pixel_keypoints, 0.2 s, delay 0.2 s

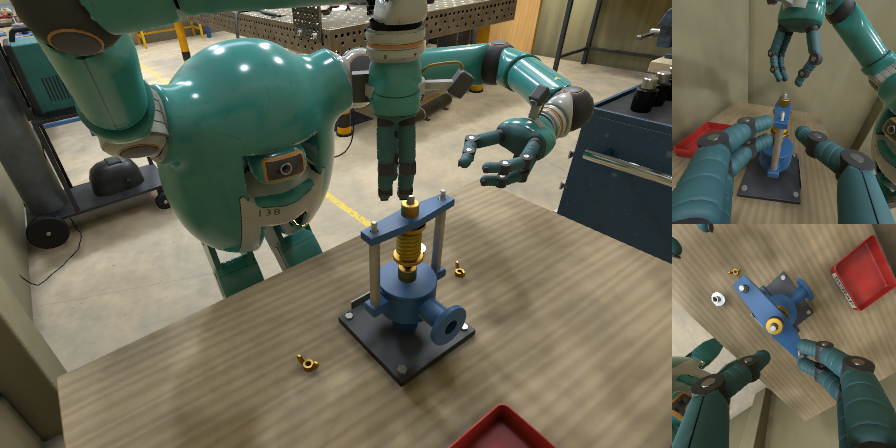R 71 -56 515, 6 82 57, -3 57 -82, 29, tips 0 -24 146, 12 23 147, -12 23 147. L 212 -85 609, -79 47 -39, -60 -50 63, 24, tips 0 21 146, 12 -20 147, -12 -20 147. Base. Camera 536, -6 -82 -56

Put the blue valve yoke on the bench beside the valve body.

R578281519571413512577438520t500500500i500500500m500501500 L687378493623405488649422477t500500500i500500500m500500500
